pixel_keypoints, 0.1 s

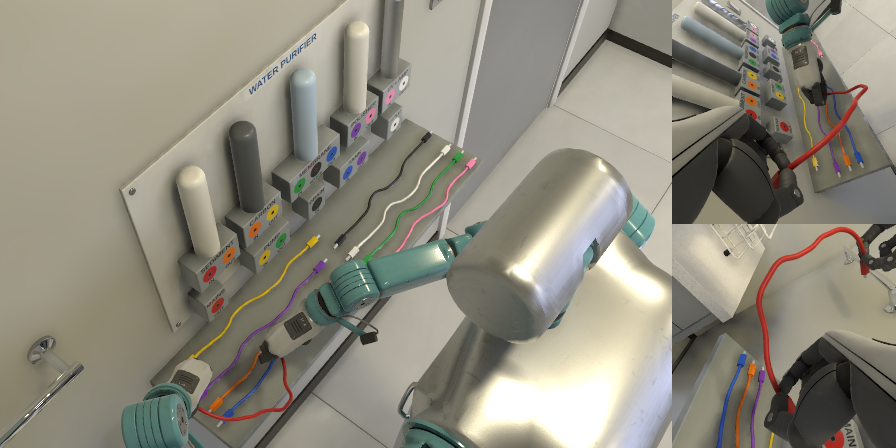R -109 233 1373, -33 41 85, -80 36 -48, 0, tips 19 36 106, 19 51 108, 6 45 63. L -227 272 1161, -25 50 83, -29 78 -56, 0, tips 18 -36 106, 19 -50 108, 7 -45 63. Base. Camera 2273, 0 -58 -81

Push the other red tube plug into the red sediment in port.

R442641512428670509417680506t501515491i503486489m500500500 L339705508331749510338734509t501485492i503514489
